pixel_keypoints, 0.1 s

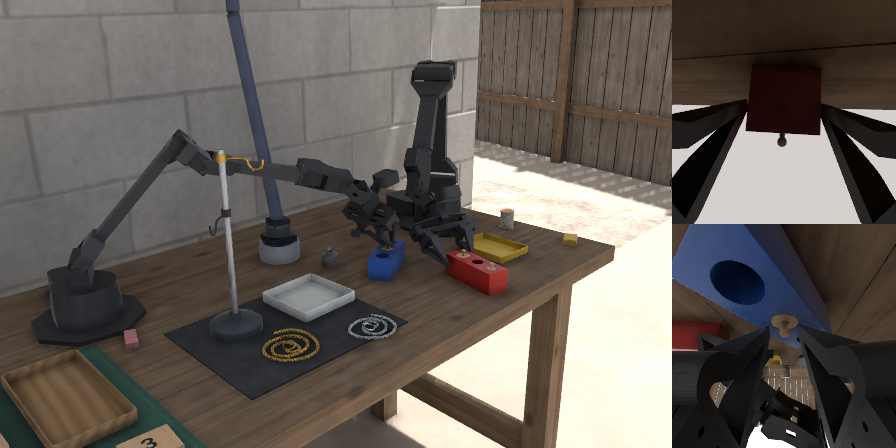R 119 40 1433, 50 65 58, -62 -19 76, 26. L 278 78 1402, 41 77 -50, 87 -17 45, 66. Camera 570, -3 -95 -32

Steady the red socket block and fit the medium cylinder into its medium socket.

R526474500558528499542521502 L596491499637546499607558499
